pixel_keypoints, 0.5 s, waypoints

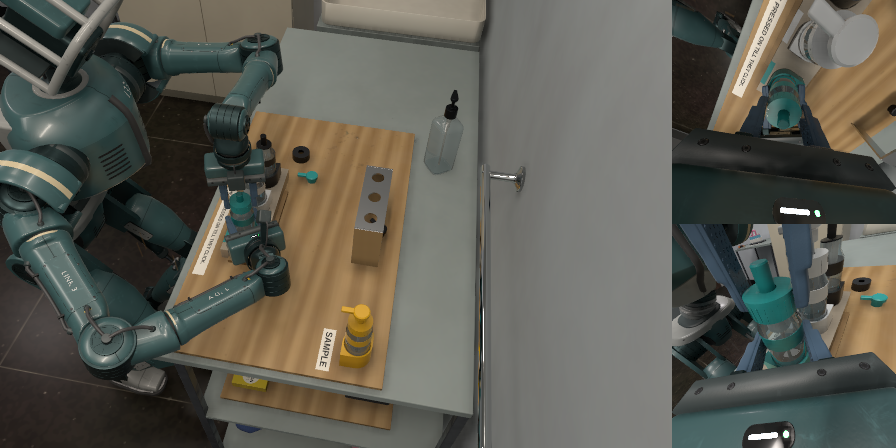R -201 -12 1168, -40 -52 75, 91 -30 28, 48. L -198 -48 1121, -4 63 77, 99 -10 13, 44. Base. Camera 1004, 3 -63 -78

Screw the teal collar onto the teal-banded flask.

R423536500393496501419484499 L398400499423456505387470494 B500500500
